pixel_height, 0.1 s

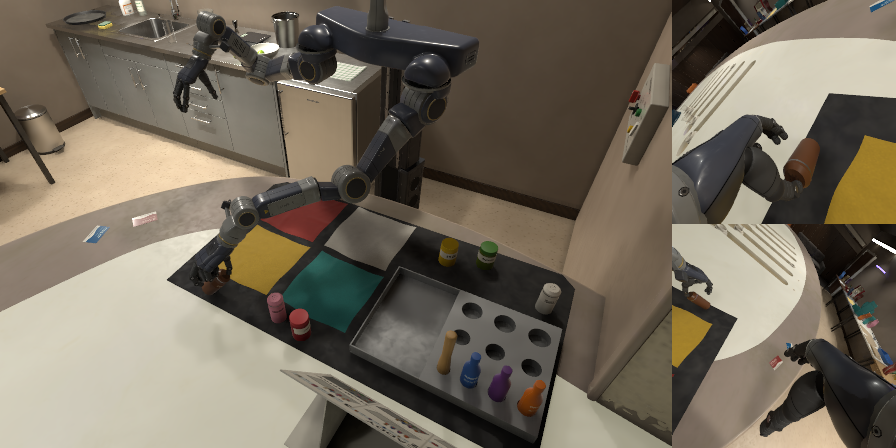R -467 600 1272, 0 100 0, -69 0 -72, 96, tips 15 -12 123, 21 106 124, 4 106 125, -13 107 122, -28 104 102. L -387 905 793, -5 100 -2, 90 5 44, 66, tips 15 -6 124, 24 -88 125, 6 -88 125, -10 -40 66, -22 -39 59. Base. Camera 989, -3 67 74, 100 4 0

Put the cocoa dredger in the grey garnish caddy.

R199101389 L211274089499500503499t500499500i500500500m500500500r500500500l500500500 B500500500
